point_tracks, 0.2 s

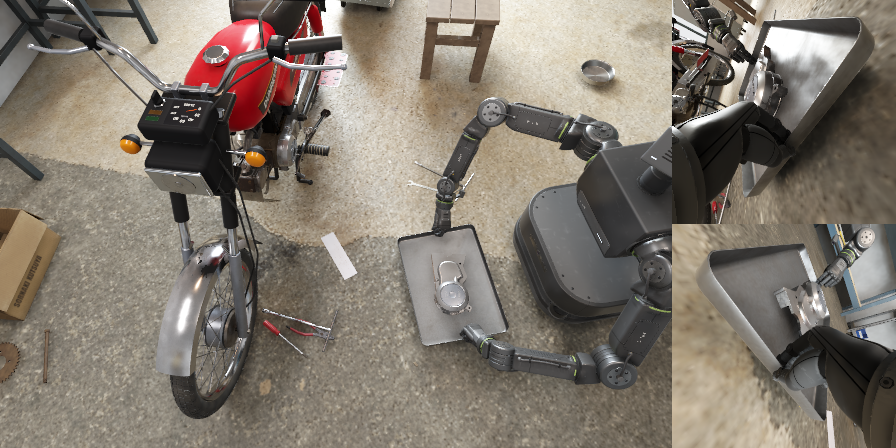R 393 29 1641, -22 49 84, 13 87 -48, 0, tips 13 34 104, 20 43 105, 6 43 105, -9 36 47, -18 35 43. L 447 390 1442, -22 49 84, 14 87 -48, 0, tips 13 -34 103, 20 -43 105, 5 -43 105, -8 -35 47, -19 -35 43. Base. Camera 1551, -7 -47 -88
0: (450.3, 214.7, 1.540)
1: (435.9, 228.3, 1.646)
2: (437.1, 232.8, 1.636)
3: (0.013, 0.034, 0.104)
4: (0.020, 0.043, 0.105)
5: (0.006, 0.043, 0.105)
6: (-0.009, 0.036, 0.047)
7: (-0.018, 0.035, 0.043)
10: (484.4, 327.3, 1.341)
11: (466.9, 340.4, 1.437)
12: (465.2, 334.5, 1.447)
13: (0.013, -0.034, 0.103)
14: (0.020, -0.043, 0.105)
15: (0.005, -0.043, 0.105)
16: (-0.008, -0.035, 0.047)
17: (-0.019, -0.035, 0.043)
base: (0.000, 0.000, 0.000)

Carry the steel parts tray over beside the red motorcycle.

0: (450.5, 214.6, 1.538)
1: (436.0, 228.1, 1.644)
2: (437.2, 232.6, 1.634)
3: (0.021, 0.078, 0.067)
4: (0.012, 0.018, 0.089)
5: (0.003, 0.020, 0.088)
10: (484.5, 327.2, 1.340)
11: (467.0, 340.3, 1.436)
12: (465.3, 334.4, 1.446)
13: (0.020, -0.076, 0.070)
14: (0.013, -0.019, 0.090)
15: (0.002, -0.020, 0.087)
17: (-0.018, -0.035, 0.042)
base: (0.028, 0.002, -0.032)
